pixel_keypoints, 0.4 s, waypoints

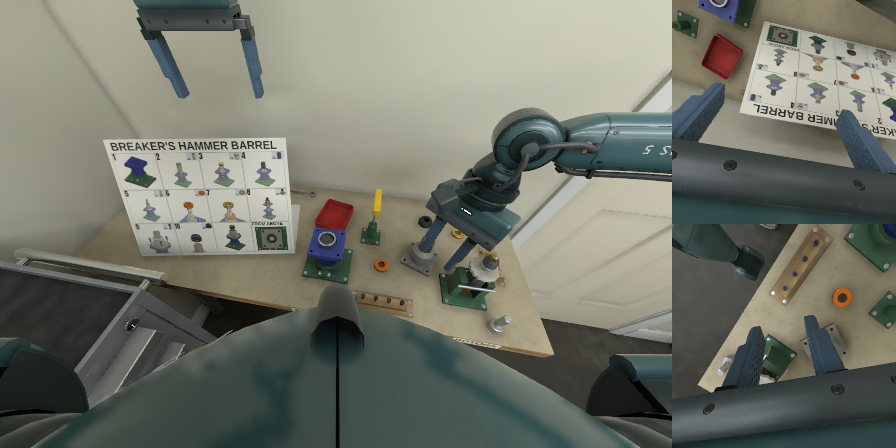R 183 53 408, -19 73 65, -62 -61 50, 40. L -182 -213 359, 0 64 77, -100 0 0, 110. Base. Head 0 50. Camera 544, 0 -64 -77

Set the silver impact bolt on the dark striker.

R783511352709609369681558398 L343135499 E500499
